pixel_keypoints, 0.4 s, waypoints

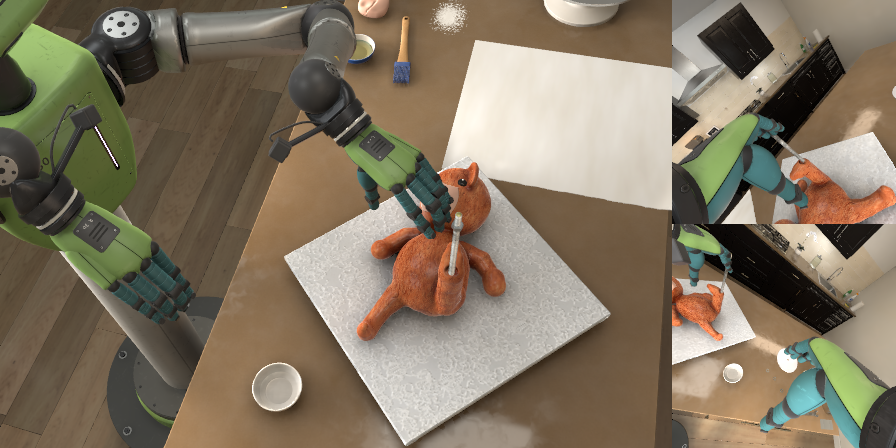R -235 66 882, 8 53 85, 88 37 -31, 96, tips 15 -12 123, 21 106 124, 4 106 125, -13 107 122, -28 104 102. L 95 -12 1026, 33 68 66, -66 -33 67, 96, tips 15 12 123, 21 -104 125, 4 -106 125, -12 -107 122, -28 -104 102. Camera 1183, -8 -53 -84

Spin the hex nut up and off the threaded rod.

R279500501276549501350604501 L558380505553456504612493505t500500500i500498499m500500500r500500500l500500500
